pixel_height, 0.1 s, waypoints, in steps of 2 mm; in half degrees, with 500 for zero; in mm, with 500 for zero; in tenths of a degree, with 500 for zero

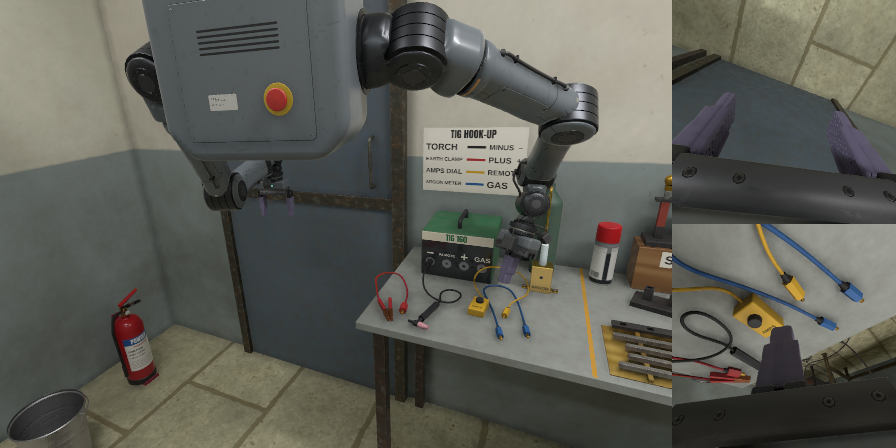R 417 523 935, -34 92 -20, 50 0 -87, 0. L -239 436 1352, 0 100 0, -96 0 29, 94. Base. Camera 1379, -2 34 94, 100 6 0

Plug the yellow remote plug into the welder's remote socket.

R506279425500483500530 L277212472 B500500500
